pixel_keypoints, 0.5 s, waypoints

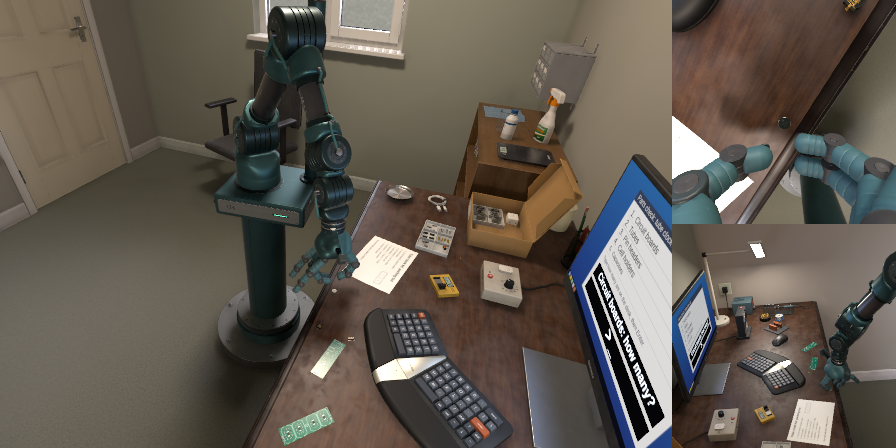R -7 145 968, 0 90 43, -97 10 -21, 17, tips 0 -19 129, 35 102 129, 12 17 131, -12 17 131, -35 102 129. Camera 699, 6 -82 -57

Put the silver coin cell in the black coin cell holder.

R499544490501595507491598509t500500500i500500500m500500500r500500500l500500500
